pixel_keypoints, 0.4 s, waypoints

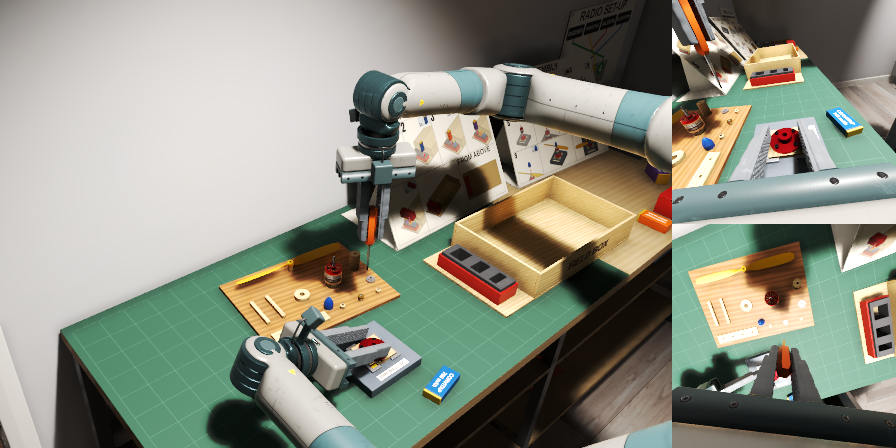R 62 14 1139, -4 84 55, 97 -10 21, 20. L 63 206 1103, 68 0 73, 66 44 -61, 45. Base. Camera 835, 5 -83 -56

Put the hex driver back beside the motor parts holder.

R527391598519473593527469593 L488689500 B500500500
